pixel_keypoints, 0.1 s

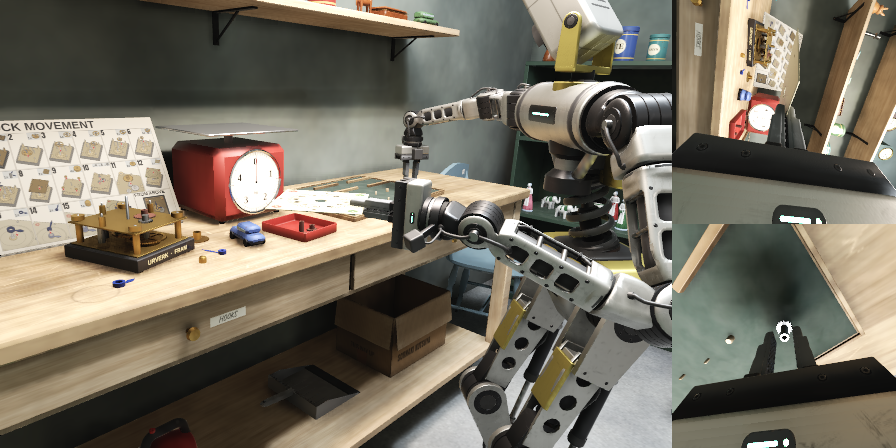R 262 -158 1757, -3 96 27, 92 -8 39, 24. L 38 -31 854, -88 -16 45, 3 -96 -27, 1. Base. Camera 370, 3 -96 -27

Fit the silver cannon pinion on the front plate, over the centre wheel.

R575385501567436501578435501 L587487500521464501521477499 B500500500
